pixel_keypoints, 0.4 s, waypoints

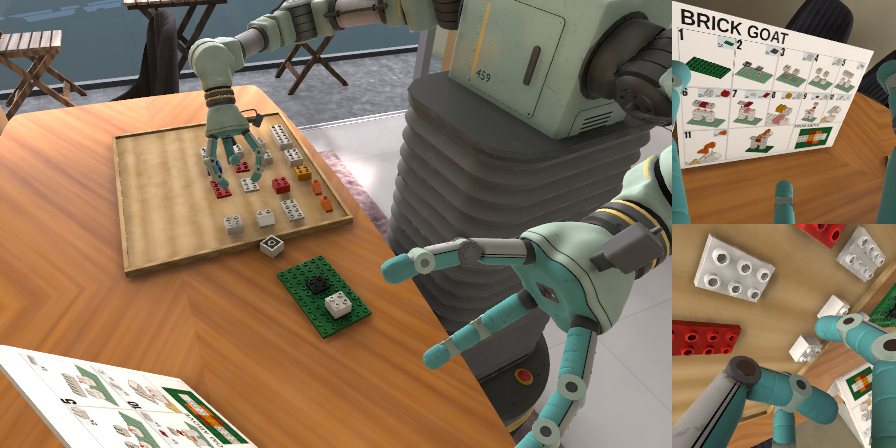R -204 -95 940, 19 97 15, 35 8 -93, 50, tips 0 28 102, 31 18 147, -30 18 146. L 87 101 343, -84 53 -8, -50 -83 -23, 142, tips 0 82 147, 71 -41 147, -71 -41 147. Base. Camera 1345, 4 -76 -65

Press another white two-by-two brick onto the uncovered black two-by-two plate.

R397347400399414461408443471t500499501i499500500m499499500 L738569500 B500500500
